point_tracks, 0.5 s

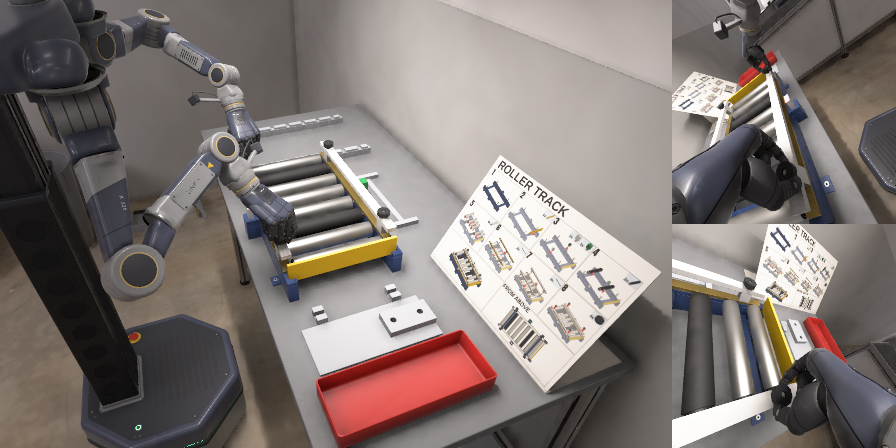R -129 29 1056, 1 79 61, 93 22 -30, 13, tips 11 28 124, 16 67 125, 6 45 63, -10 43 56, -22 42 51. L -271 -186 1336, 0 79 61, -49 -54 69, 11, tips 22 -28 124, 15 -64 125, 7 -45 62, -10 -43 56, -22 -42 50. Base. Camera 794, -1 -79 -61
0: (273.8, 192.3, 0.982)
1: (272.2, 234.2, 1.061)
2: (284.9, 237.4, 1.051)
3: (0.011, 0.028, 0.124)
4: (0.016, 0.067, 0.125)
5: (0.006, 0.045, 0.063)
6: (-0.010, 0.043, 0.056)
7: (-0.022, 0.042, 0.051)
10: (236.2, 120.6, 1.263)
11: (239.8, 156.5, 1.347)
12: (243.6, 161.3, 1.326)
13: (0.022, -0.028, 0.124)
14: (0.015, -0.064, 0.125)
15: (0.007, -0.045, 0.062)
16: (-0.010, -0.043, 0.056)
17: (-0.022, -0.042, 0.050)
base: (0.000, 0.000, 0.000)

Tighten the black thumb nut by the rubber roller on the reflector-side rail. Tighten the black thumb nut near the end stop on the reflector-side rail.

0: (273.5, 192.4, 0.982)
1: (274.2, 234.9, 1.058)
2: (282.0, 237.0, 1.052)
3: (0.028, 0.062, 0.109)
4: (0.021, 0.036, 0.112)
5: (0.007, 0.044, 0.063)
7: (-0.021, 0.041, 0.052)
10: (236.5, 120.2, 1.264)
11: (242.2, 156.8, 1.345)
12: (242.0, 160.2, 1.329)
13: (0.014, -0.058, 0.112)
14: (0.021, -0.034, 0.112)
15: (0.007, -0.045, 0.063)
17: (-0.021, -0.041, 0.051)
base: (0.000, 0.000, 0.001)
